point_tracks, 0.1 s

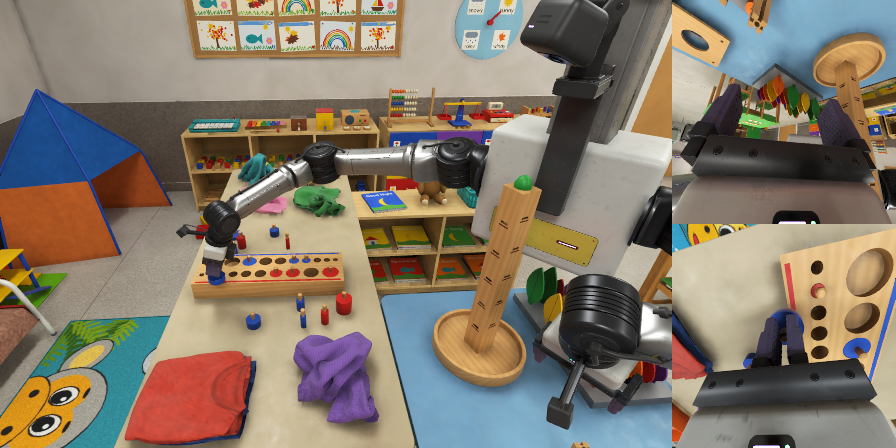R -345 129 1037, -28 83 48, -4 -51 86, 11. L 360 221 543, 32 66 68, -60 -42 69, 94. Base. Camera 754, 0 -86 -51
0: (218.4, 234.0, 0.979)
1: (211.6, 271.9, 1.023)
2: (214.3, 265.2, 1.050)
10: (590.9, 335.5, 0.461)
11: (540.7, 347.2, 0.582)
12: (622.2, 401.0, 0.503)
base: (0.000, 0.000, 0.000)

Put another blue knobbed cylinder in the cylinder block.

0: (225.7, 223.8, 1.023)
1: (219.4, 259.6, 1.072)
2: (221.0, 255.6, 1.089)
10: (591.0, 335.4, 0.461)
11: (540.8, 347.2, 0.582)
12: (622.4, 401.0, 0.503)
